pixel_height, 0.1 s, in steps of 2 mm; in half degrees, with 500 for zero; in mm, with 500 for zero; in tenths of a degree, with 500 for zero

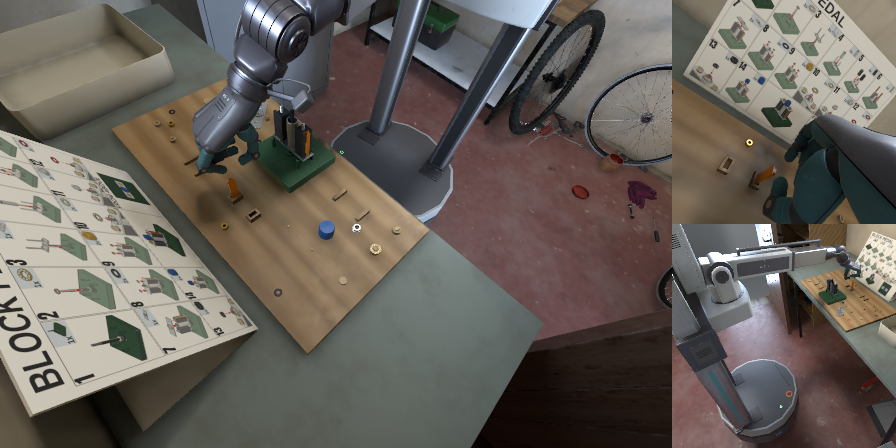R -133 426 345, 0 100 1, -80 1 -60, 7, tips 18 29 104, 18 66 105, 6 36 86, -9 32 78, -18 32 70. Base. Camera 1325, 9 86 50, 99 -11 0

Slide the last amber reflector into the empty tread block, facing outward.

R228174443499486501499i500499500m500500501r500499499l500500500 B500500500
